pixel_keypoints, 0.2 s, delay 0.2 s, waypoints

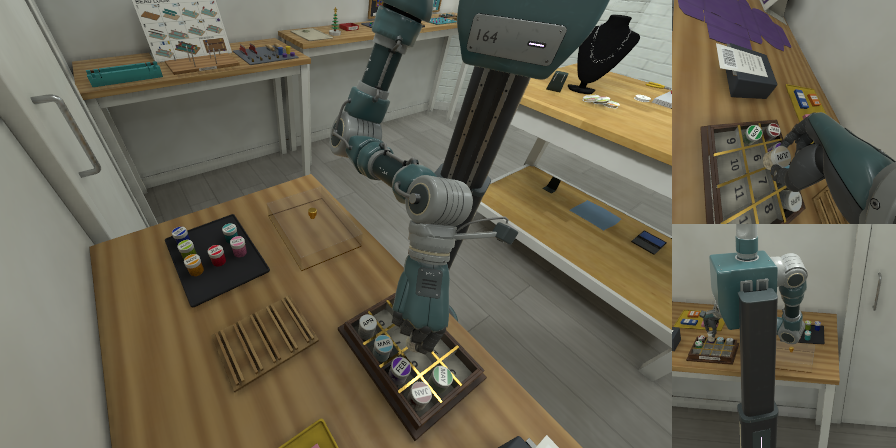R 138 180 513, -3 72 69, -18 68 -71, 16, tips 15 25 124, 15 68 125, 7 45 63, -10 42 56, -22 42 51. Base. Camera 586, 4 -72 -69

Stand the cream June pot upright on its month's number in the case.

R611609499591661488592678509t501511497i502488497m500500501r500499501l500500500 B500500500
